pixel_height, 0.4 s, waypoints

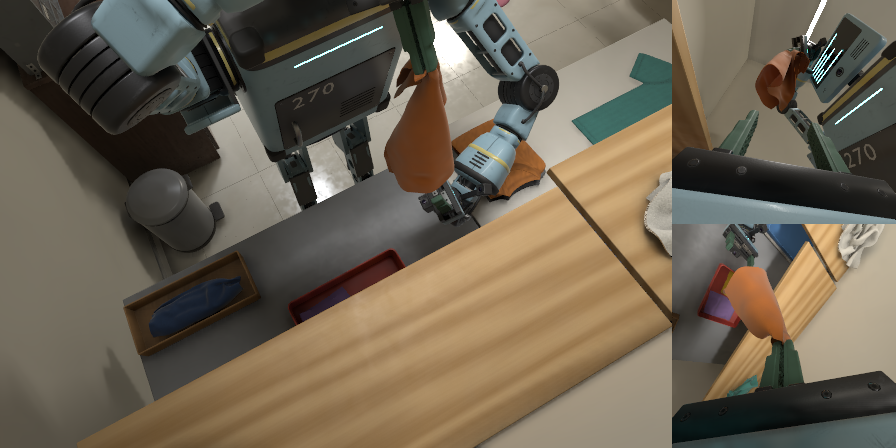R 77 363 340, 33 84 -44, 90 -41 -11, 2. L 140 723 370, -41 -90 -15, -32 -1 95, 65. Base. Camera 1045, -5 93 37, 100 6 0

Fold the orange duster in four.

R433047697493491501501 L425186326498501507500 B500500500
